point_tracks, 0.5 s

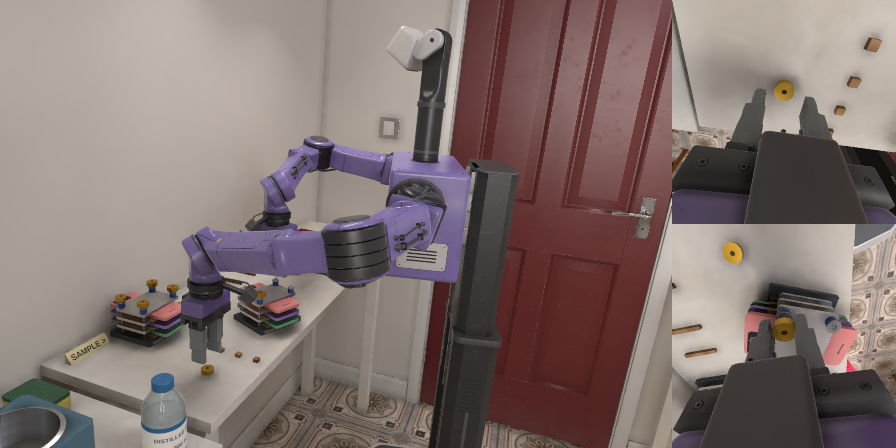R -154 116 1232, -6 96 27, 92 16 -35, 25. L -255 250 961, -6 96 27, 37 -23 90, 40. Base. Camera 566, 6 -96 -27
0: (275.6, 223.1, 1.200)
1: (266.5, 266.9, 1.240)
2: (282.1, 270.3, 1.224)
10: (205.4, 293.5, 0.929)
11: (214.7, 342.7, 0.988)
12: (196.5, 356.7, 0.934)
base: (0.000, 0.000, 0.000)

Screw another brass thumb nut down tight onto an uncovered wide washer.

0: (278.1, 216.6, 1.205)
1: (269.9, 260.6, 1.244)
2: (283.5, 263.5, 1.230)
10: (205.6, 293.3, 0.929)
11: (214.9, 342.5, 0.988)
12: (196.6, 356.4, 0.934)
